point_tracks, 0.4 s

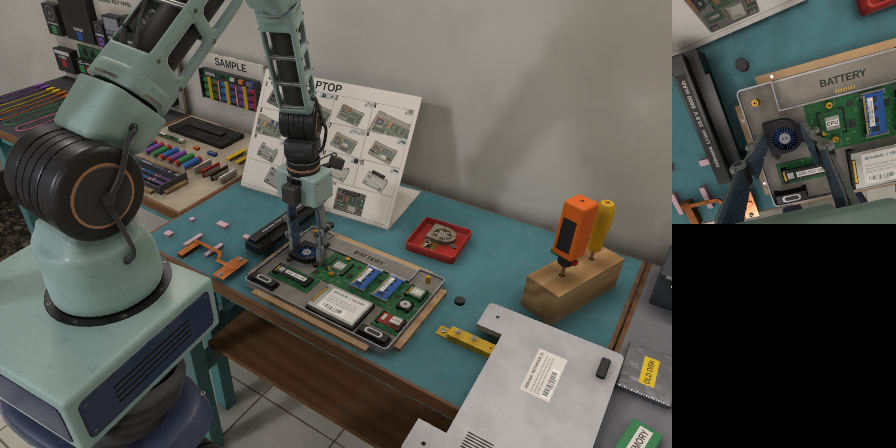R -59 44 1128, 1 82 57, 82 32 -48, 57. Base. Camera 709, -2 -83 -56
0: (304.2, 195.3, 1.059)
1: (292.4, 238.1, 1.146)
2: (321.7, 250.6, 1.110)
base: (0.000, 0.000, 0.000)

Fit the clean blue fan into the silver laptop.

0: (304.3, 196.3, 1.061)
1: (293.4, 239.4, 1.147)
2: (320.8, 251.1, 1.112)
